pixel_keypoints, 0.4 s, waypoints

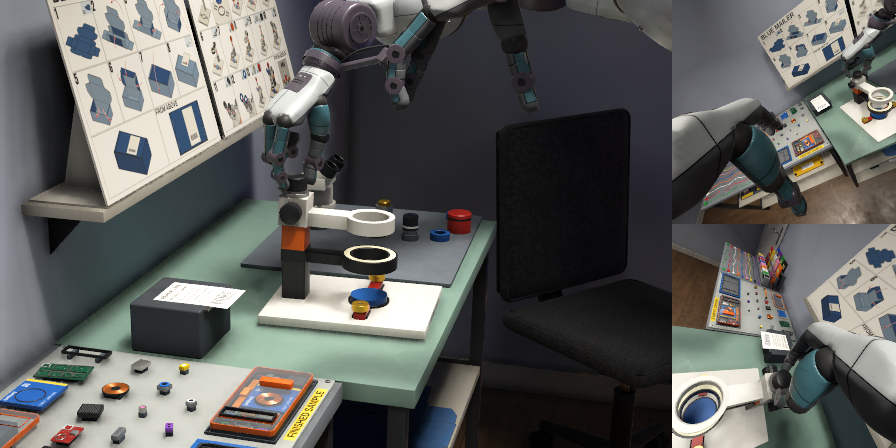R -62 -75 1748, -1 96 29, -74 19 -65, 20, tips 21 30 153, 23 86 155, 9 56 87. L 148 -148 1282, -1 95 30, 98 8 -21, 119, tips 22 14 152, 30 -130 154, 6 -130 154. Base. Camera 662, 1 -96 -30

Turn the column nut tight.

R460314500465425497453429503t478510500i521490500m500500500 L633149500688310500568301500 B500500500
